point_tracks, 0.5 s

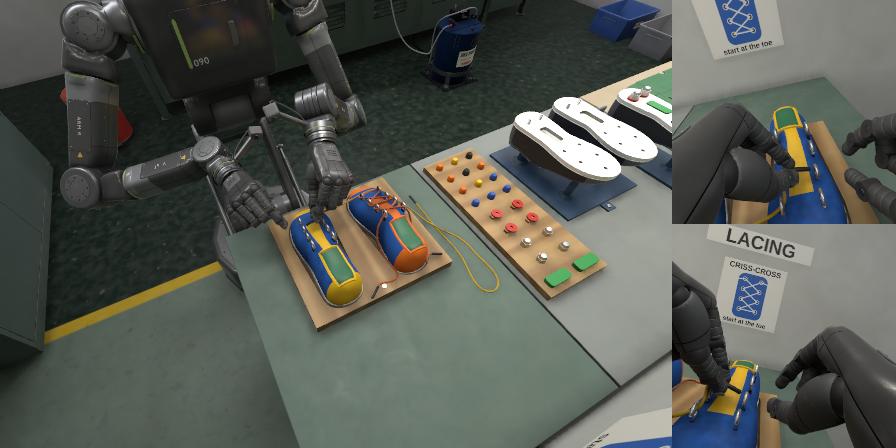R -105 -4 639, 69 71 15, 10 11 -99, 3, tips 15 34 125, 15 60 126, 7 43 74, -10 40 66, -22 39 60. L -39 -19 650, -21 91 35, -53 -41 74, 0, tips 14 -39 125, 16 -54 126, 7 -44 66, -10 -42 58, -21 -41 52. Base. Camera 604, -4 -60 -80
0: (234.7, 175.7, 0.621)
1: (280.8, 220.4, 0.650)
2: (280.0, 221.6, 0.628)
3: (0.015, 0.034, 0.125)
4: (0.015, 0.060, 0.126)
5: (0.007, 0.043, 0.074)
6: (-0.010, 0.040, 0.066)
7: (-0.022, 0.039, 0.060)
10: (328.0, 153.2, 0.607)
11: (312.8, 211.4, 0.657)
12: (317.8, 215.4, 0.642)
13: (0.014, -0.039, 0.125)
14: (0.016, -0.054, 0.126)
15: (0.007, -0.044, 0.066)
16: (-0.010, -0.042, 0.058)
17: (-0.021, -0.041, 0.052)
base: (0.000, 0.000, 0.000)

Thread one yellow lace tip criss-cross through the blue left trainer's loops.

0: (234.5, 175.6, 0.621)
1: (280.6, 220.4, 0.650)
2: (279.9, 221.5, 0.628)
5: (0.006, 0.043, 0.074)
7: (-0.021, 0.039, 0.060)
10: (325.3, 160.9, 0.612)
11: (309.0, 218.0, 0.661)
12: (313.8, 222.1, 0.646)
13: (0.016, -0.048, 0.122)
14: (0.017, -0.044, 0.123)
